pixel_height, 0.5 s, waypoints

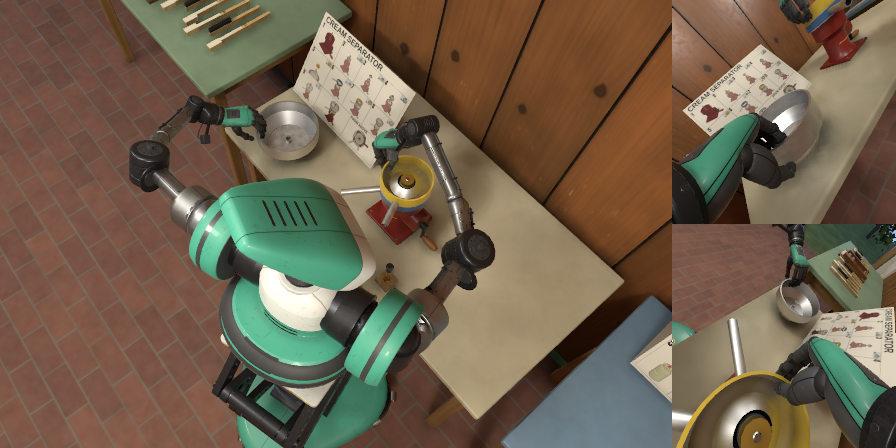R 154 1291 838, 11 98 -14, -77 17 61, 2, tips 14 36 125, 20 54 126, 4 53 126, -13 48 121, -28 51 109. L -241 1430 1036, 35 93 5, -92 36 -14, 20, tips 15 -29 124, 21 -64 125, 4 -64 125, -13 -64 122, -27 -67 109. Base. Camera 1502, 1 89 45, 100 -1 0

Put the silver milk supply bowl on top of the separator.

R386163213500500500520t501493499i501511500m500512500r500516500l501516500 L255135071500500500487t500495500i500508500m500510500r500510500l500499500 B500500500
